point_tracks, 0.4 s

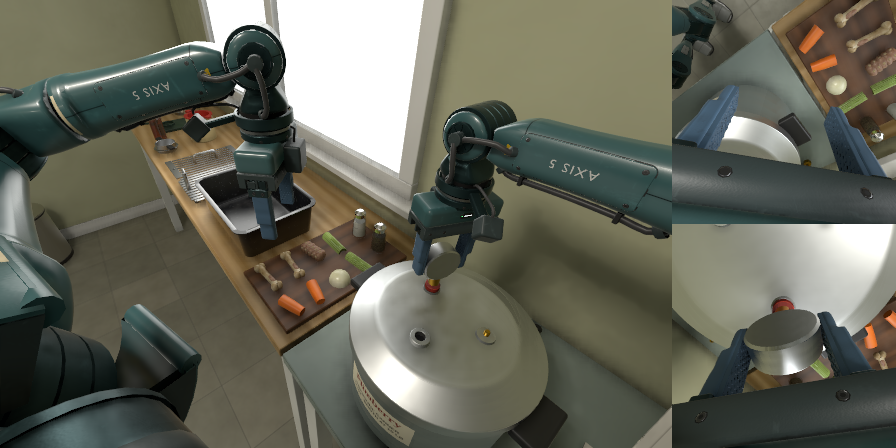R 161 59 482, -1 79 61, -97 14 -21, 59. L -86 -17 462, 0 78 62, 16 -61 77, 78. Base. Head 35 38. Camera 1420, 0 -79 -61
0: (457.9, 195.9, 0.408)
1: (460.5, 256.6, 0.490)
2: (414.9, 265.2, 0.474)
10: (266.4, 133.9, 0.387)
11: (286.9, 193.7, 0.500)
12: (266.8, 232.2, 0.424)
base: (0.000, 0.000, 0.000)
head: (0.603, 0.662)

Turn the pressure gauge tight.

0: (458.6, 195.9, 0.408)
1: (463.0, 268.8, 0.469)
2: (415.7, 253.2, 0.495)
10: (266.5, 134.0, 0.387)
11: (287.0, 193.7, 0.500)
12: (267.0, 232.2, 0.424)
